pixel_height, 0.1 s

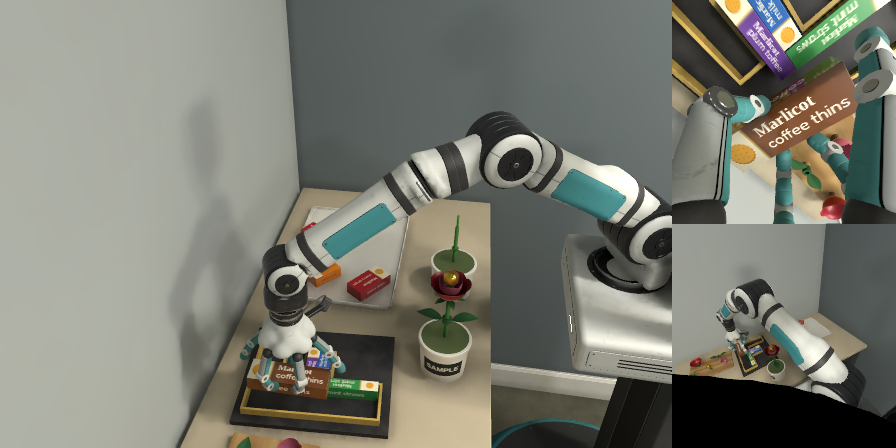R -116 895 791, -4 100 -1, -16 -2 -99, 53, tips 0 -35 147, 96 -31 142, 20 27 147, -20 27 146, -95 -31 142. Base. Camera 1001, -2 57 82, 100 3 0

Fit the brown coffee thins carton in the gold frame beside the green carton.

R288379093501496495486t500505498i500500500m499496499r501495499l500500500 B500500500
